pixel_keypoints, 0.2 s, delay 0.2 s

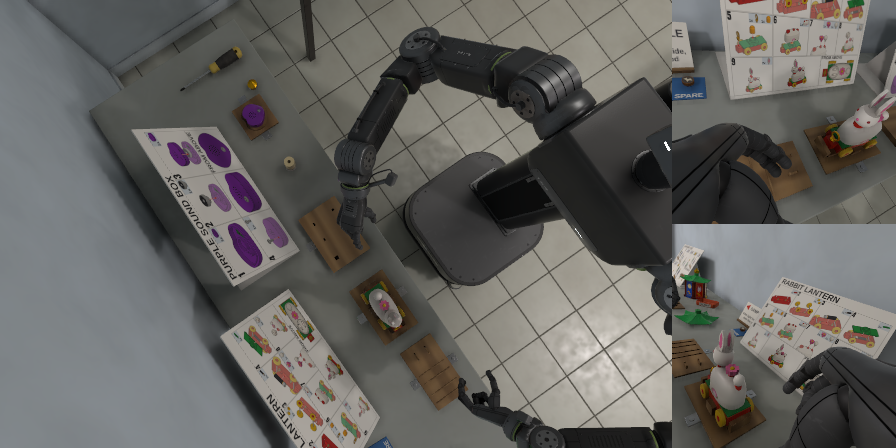R 72 21 1106, 36 43 83, -44 86 -25, 40, tips 13 3 105, 13 76 105, 5 37 62, -8 33 55, -18 33 50. L 329 365 1107, -9 -74 67, 82 -43 -37, 52, tips 12 -7 105, 20 -71 106, 5 -72 105, -8 -33 55, -18 -33 50. Base. Camera 2058, 1 -9 -100

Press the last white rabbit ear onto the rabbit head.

R496429523528463502513489510t500500500i500500500m500499500r500500500l500500500 L654808500651724501625736499t500500500i500500500m500499500r500499499l500500500 B500500500
